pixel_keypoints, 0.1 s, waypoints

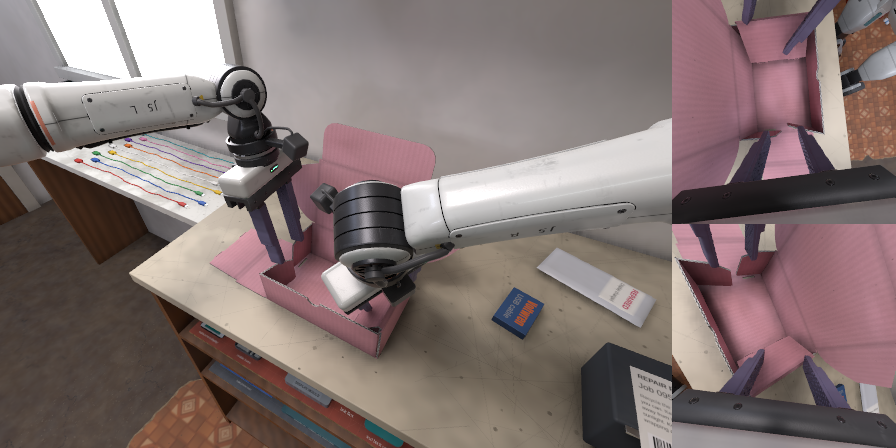R 79 99 498, 19 37 91, 84 -54 4, 71. L -86 36 563, 16 79 59, -47 59 -66, 50. Base. Camera 471, 0 -77 -64

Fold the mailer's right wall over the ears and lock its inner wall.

R543583525528626524573579519 L432454526437560518461520524 B500500500
